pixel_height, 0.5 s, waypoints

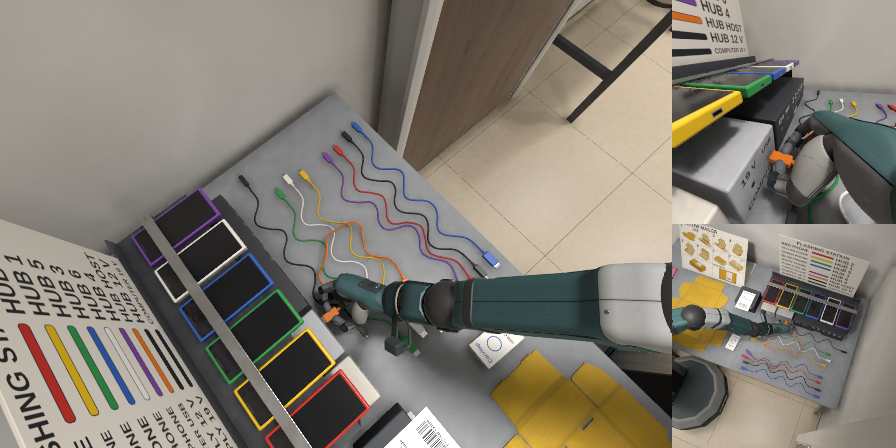R -47 693 43, -54 73 -42, -62 -1 78, 4, tips 19 32 107, 18 58 109, 6 45 62. Base. Camera 719, -5 95 31, 100 5 0

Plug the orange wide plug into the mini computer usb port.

R329315026500500500510t499493501i499509499m500499505 B500500500
